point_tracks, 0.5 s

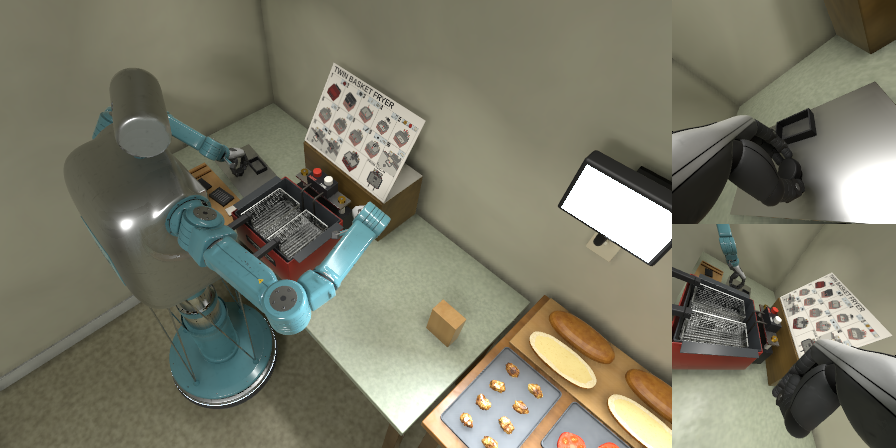R 66 32 1259, 1 62 78, -3 -78 62, 0, tips 21 44 81, 17 48 124, 6 44 75. L -393 -220 1832, 1 63 78, -43 71 -56, 32, tips 16 -23 124, 22 -69 125, 4 -71 125. Base. Camera 2139, -1 -62 -78
0: (360.0, 206.7, 1.165)
1: (358.7, 237.4, 1.252)
2: (358.3, 231.7, 1.265)
3: (0.021, 0.044, 0.081)
4: (0.017, 0.048, 0.124)
5: (0.006, 0.044, 0.075)
10: (233.6, 147.1, 1.739)
11: (235.5, 173.4, 1.818)
12: (242.5, 165.3, 1.847)
13: (0.016, -0.023, 0.124)
14: (0.022, -0.069, 0.125)
15: (0.004, -0.071, 0.125)
base: (0.000, 0.000, 0.000)

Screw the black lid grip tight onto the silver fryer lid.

0: (360.1, 206.7, 1.165)
1: (358.8, 237.4, 1.252)
2: (358.3, 231.7, 1.265)
4: (0.017, 0.048, 0.125)
10: (233.4, 146.9, 1.739)
11: (242.5, 172.6, 1.820)
12: (235.4, 165.5, 1.846)
13: (0.016, -0.022, 0.124)
14: (0.021, -0.071, 0.125)
